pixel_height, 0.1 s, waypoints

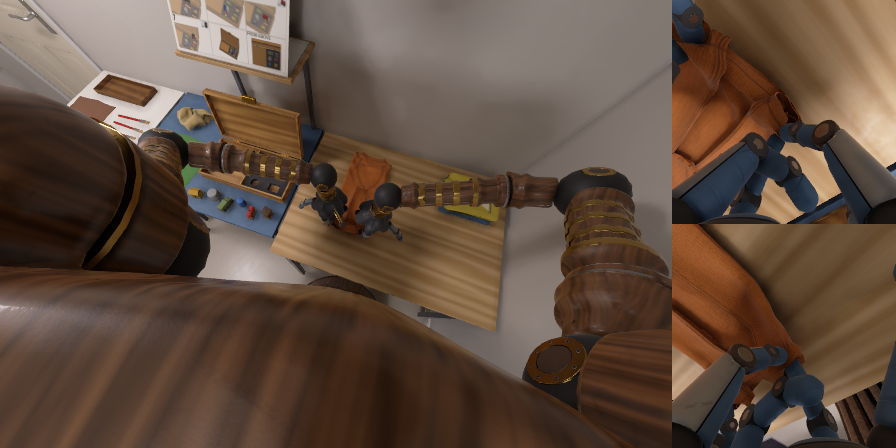R 122 852 314, -10 99 4, -33 0 -94, 2, tips 0 -8 177, 140 0 161, 0 13 180, 26 0 113. L -14 852 362, 8 100 -3, -33 0 -94, 0, tips 0 7 176, -26 0 114, 0 -13 179, -140 0 160. Base. Head 18 69. Camera 932, 0 93 36, 100 0 0

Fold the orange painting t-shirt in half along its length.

R367223101499501500499t500505497i500500500m501492496r500500501 L333212100501500500501t500497498i500500501m500507496r501500501 B500500500
